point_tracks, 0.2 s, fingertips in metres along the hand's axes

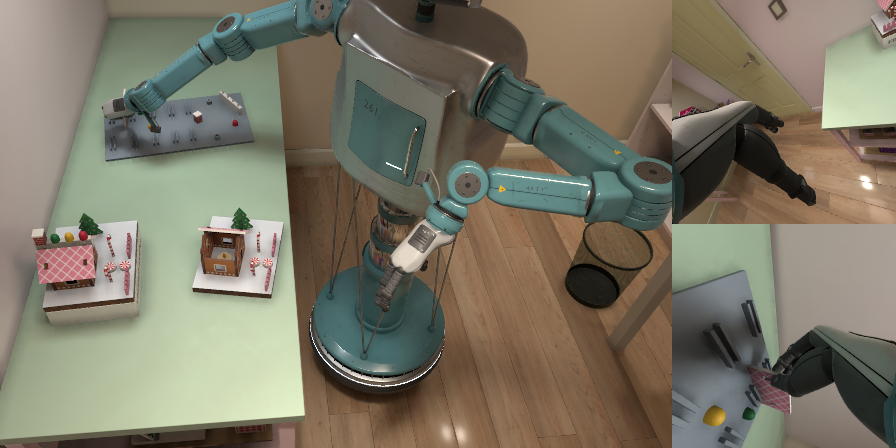R -630 -323 1749, -17 -4 98, -98 10 -17, 0, tips 15 37 124, 22 53 125, 4 53 125. L 121 107 1069, -6 68 73, 69 -50 52, 96, tips 15 12 123, 21 -106 124, 4 -106 125. Base. Camera 1162, 6 -68 -73
0: (113.6, 107.4, 1.631)
1: (125.0, 113.2, 1.751)
2: (117.8, 113.7, 1.747)
3 thumb: (0.015, 0.037, 0.124)
4 index: (0.022, 0.053, 0.125)
5 middle: (0.004, 0.053, 0.125)
10: (412.1, 238.7, 0.981)
11: (421.9, 265.3, 1.099)
12: (381.0, 300.9, 1.039)
13 thumb: (0.015, 0.012, 0.123)
14 index: (0.021, -0.106, 0.124)
15 middle: (0.004, -0.106, 0.125)
base: (0.000, 0.000, 0.000)

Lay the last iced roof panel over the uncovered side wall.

0: (112.9, 105.0, 1.625)
1: (124.4, 111.0, 1.745)
2: (117.3, 111.5, 1.742)
3 thumb: (0.017, 0.054, 0.117)
4 index: (0.020, 0.042, 0.121)
5 middle: (0.004, 0.046, 0.122)
